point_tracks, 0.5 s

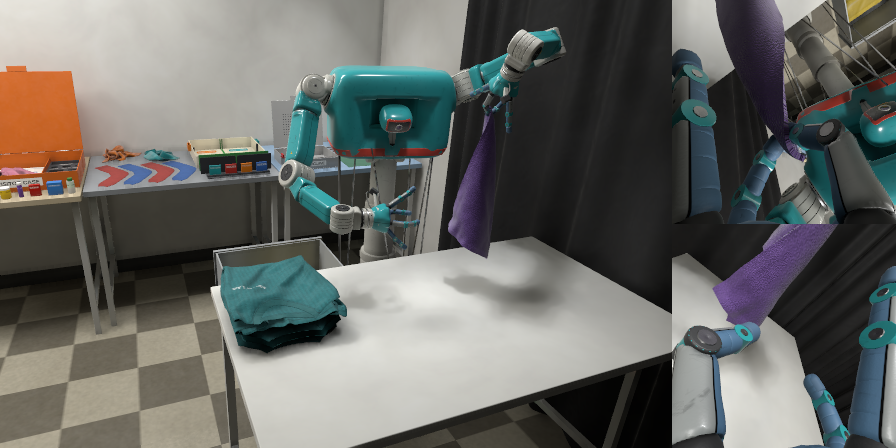R 226 -19 1473, 98 -2 20, 19 38 -90, 56, tips 0 -35 123, 90 0 114, 0 35 123, -96 0 108. L 452 -327 1450, -19 62 76, -85 28 -45, 0, tips 0 7 120, 83 0 119, 0 -7 121, -85 0 117. Base. Camera 1615, 3 -92 -39
0: (371.9, 217.4, 1.449)
1: (406.7, 212.0, 1.507)
2: (415.1, 221.5, 1.439)
3: (0.000, -0.035, 0.123)
4: (0.090, 0.000, 0.114)
5: (0.000, 0.035, 0.123)
6: (-0.096, 0.000, 0.108)
10: (507.8, 76.8, 1.360)
11: (486.7, 112.1, 1.446)
12: (491.5, 110.9, 1.455)
13: (0.000, 0.007, 0.120)
14: (0.083, 0.000, 0.119)
15: (0.000, -0.007, 0.121)
16: (-0.085, 0.000, 0.117)
base: (0.000, 0.000, 0.000)

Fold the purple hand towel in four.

0: (371.9, 217.4, 1.449)
1: (406.6, 211.9, 1.508)
2: (415.1, 221.4, 1.439)
3: (0.000, -0.034, 0.123)
4: (0.093, 0.000, 0.111)
5: (0.000, 0.034, 0.123)
6: (-0.096, 0.000, 0.109)
10: (506.5, 81.9, 1.362)
11: (482.1, 111.6, 1.459)
12: (487.1, 110.2, 1.468)
13: (0.000, -0.010, 0.108)
14: (0.085, 0.000, 0.117)
15: (0.000, 0.020, 0.098)
16: (-0.086, 0.000, 0.117)
